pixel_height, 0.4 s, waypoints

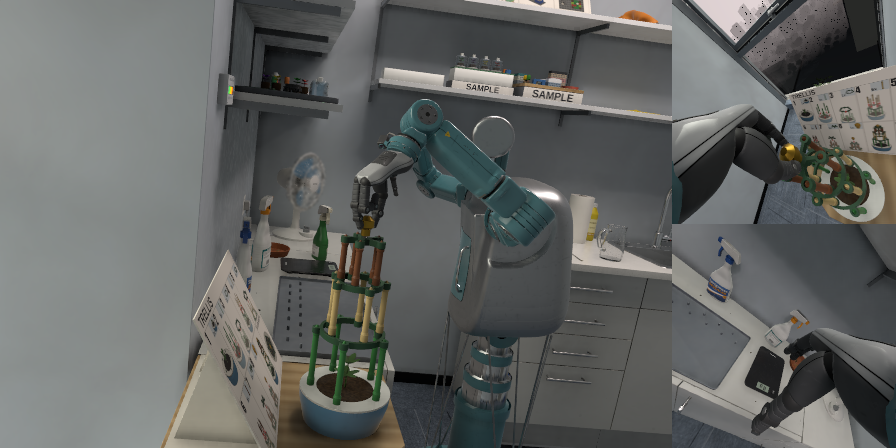R 185 259 1923, 0 100 0, -100 0 8, 96, tips 15 -12 123, 21 106 124, 4 106 125. L 83 197 1017, 0 100 1, 68 0 74, 13, tips 16 -27 124, 15 -66 125, 7 -44 70. Base. Camera 607, 2 20 98, 99 -12 0

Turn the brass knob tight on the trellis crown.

R378190347 L367221409500598500487t501482495i503517495m500500495 B500500500
